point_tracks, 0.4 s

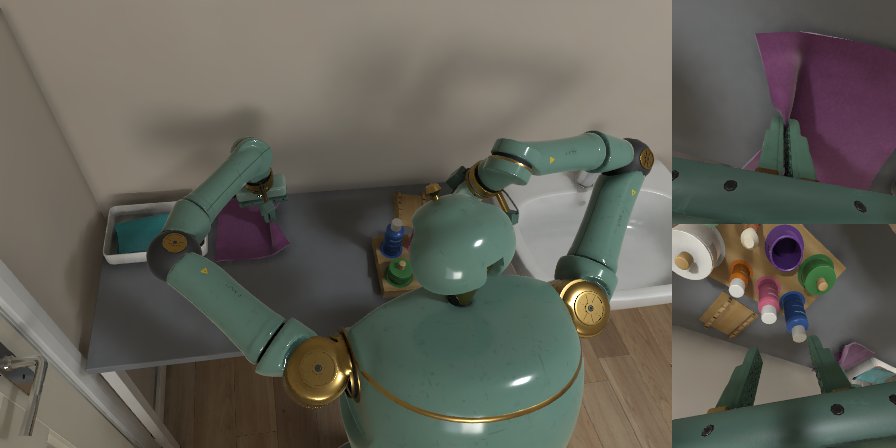R 220 -31 1026, -39 36 84, -56 63 -53, 48. L -162 -19 1208, 8 60 80, -99 15 -1, 4. Base. Camera 996, 6 -61 -79
0: (477.7, 183.1, 0.925)
1: (448.1, 198.1, 1.044)
2: (433.5, 218.4, 1.008)
10: (258.8, 182.8, 1.112)
11: (263.9, 215.9, 1.208)
12: (273.6, 214.5, 1.208)
base: (0.000, 0.000, 0.000)

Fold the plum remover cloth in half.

0: (477.8, 183.2, 0.924)
1: (448.2, 198.1, 1.044)
2: (433.5, 218.4, 1.007)
10: (233.6, 183.4, 1.101)
11: (250.3, 215.2, 1.197)
12: (258.6, 212.9, 1.194)
